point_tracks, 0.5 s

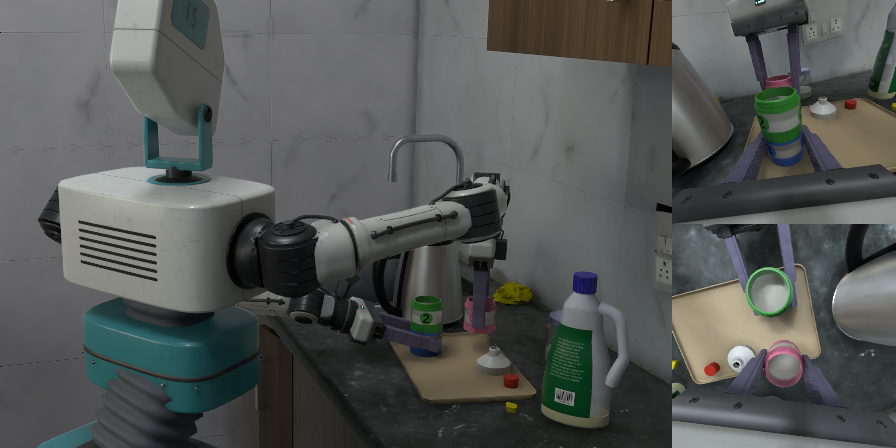R 286 183 1743, -1 97 24, 23 -23 95, 62. L 186 228 1744, 94 28 19, 13 23 -96, 62. Base. Camera 657, 1 -97 -23
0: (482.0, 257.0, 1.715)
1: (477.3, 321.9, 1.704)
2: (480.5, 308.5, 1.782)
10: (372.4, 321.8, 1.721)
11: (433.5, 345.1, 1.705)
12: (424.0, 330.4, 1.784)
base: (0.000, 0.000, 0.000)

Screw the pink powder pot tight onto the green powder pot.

0: (458.6, 222.5, 1.684)
1: (470.5, 286.6, 1.686)
2: (441.5, 277.7, 1.739)
10: (372.4, 321.8, 1.721)
11: (433.0, 344.3, 1.709)
12: (424.4, 331.1, 1.780)
